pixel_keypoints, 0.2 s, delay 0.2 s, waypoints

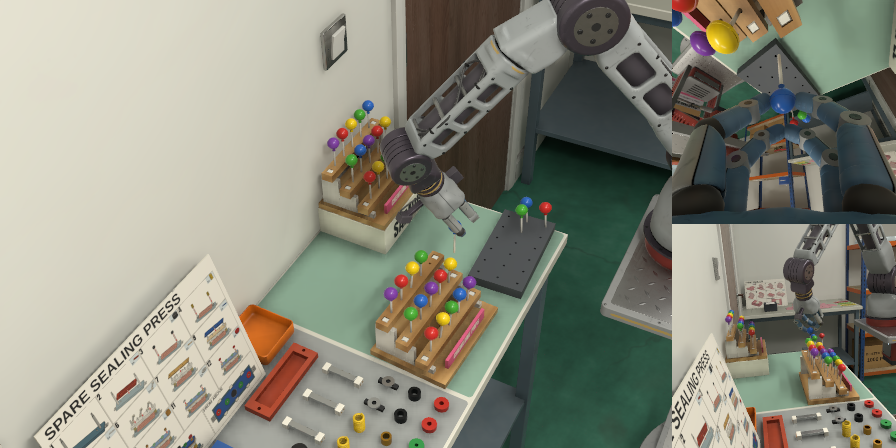R 244 -11 1702, 49 42 76, -46 -62 64, 20, tips 18 -19 146, 18 17 146, -18 6 145, -18 -5 145. Base. Camera 1350, -7 -73 -68

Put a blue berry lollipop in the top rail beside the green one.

R575453482604503486597490480t500510496i500485494m500488494r500512494 B500500500
